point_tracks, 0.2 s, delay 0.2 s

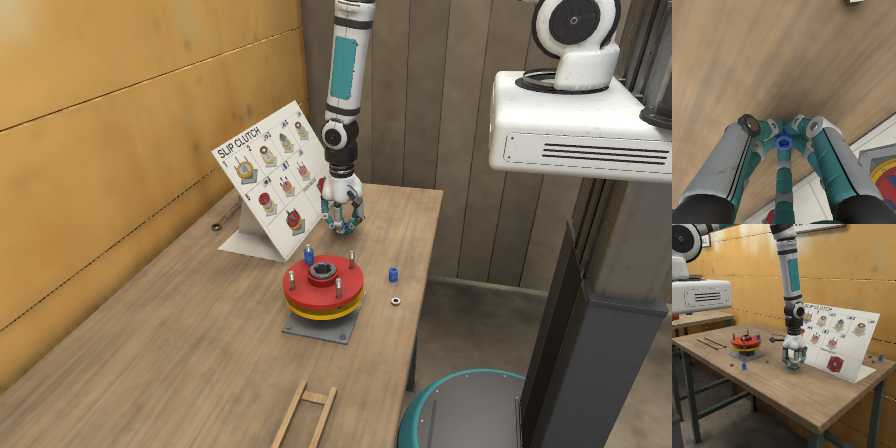R 21 7 1102, 5 86 51, -82 -26 51, 15, tips 0 -16 147, 15 -5 147, 9 13 147, -8 12 147, -14 -5 147. Base. Camera 591, -4 -86 -51
0: (341.4, 183.4, 1.040)
1: (349.1, 227.5, 1.093)
2: (337.8, 223.9, 1.111)
3: (0.000, -0.016, 0.147)
4: (0.015, -0.005, 0.147)
5: (0.009, 0.013, 0.147)
6: (-0.008, 0.012, 0.147)
7: (-0.014, -0.005, 0.147)
base: (0.000, 0.000, 0.000)

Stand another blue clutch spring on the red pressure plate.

0: (341.2, 177.5, 1.032)
1: (346.4, 221.5, 1.089)
2: (339.8, 219.4, 1.099)
3: (0.000, -0.012, 0.145)
4: (0.009, -0.003, 0.144)
5: (0.005, 0.007, 0.144)
6: (-0.005, 0.007, 0.144)
7: (-0.008, -0.002, 0.144)
